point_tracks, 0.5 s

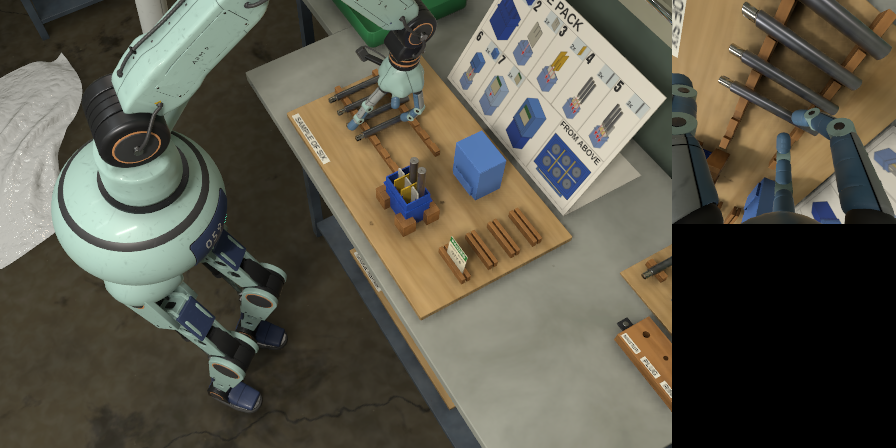R 124 -235 1535, -4 51 86, 88 -39 27, 80, tips 0 -103 135, 16 10 147, -18 10 146. Base. Camera 2067, -6 -51 -86
0: (401.2, 69.9, 1.431)
1: (373.9, 118.1, 1.521)
2: (415.1, 101.2, 1.548)
3: (0.000, -0.103, 0.135)
4: (0.016, 0.010, 0.147)
5: (-0.018, 0.010, 0.146)
base: (0.000, 0.000, 0.000)

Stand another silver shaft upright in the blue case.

0: (401.0, 75.6, 1.445)
1: (373.9, 123.1, 1.535)
2: (415.0, 106.2, 1.562)
3: (0.000, -0.104, 0.135)
4: (0.017, 0.010, 0.147)
5: (-0.018, 0.010, 0.147)
